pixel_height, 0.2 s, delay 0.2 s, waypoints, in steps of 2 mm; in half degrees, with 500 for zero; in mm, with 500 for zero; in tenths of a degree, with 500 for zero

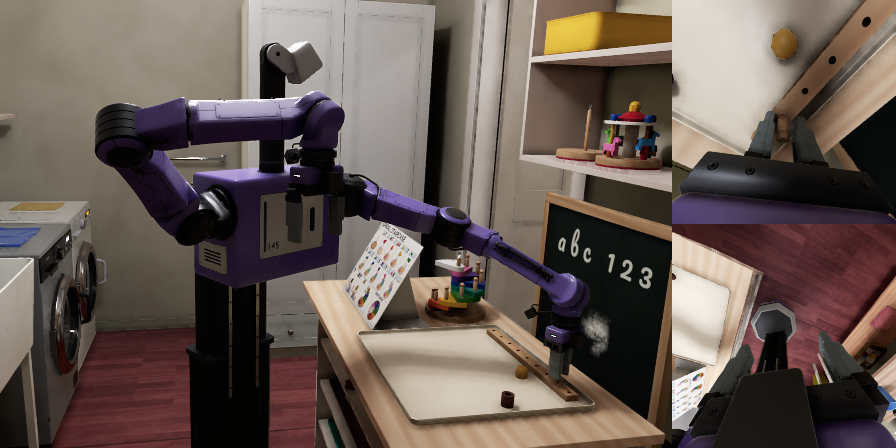R -30 247 1101, 0 100 0, -69 0 -72, 94. L 578 654 1412, 0 100 3, 76 -2 65, 28. Base. Camera 1505, 1 21 98, 100 -3 0

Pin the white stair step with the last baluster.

R315231629 L559366431499500499472 B500500499
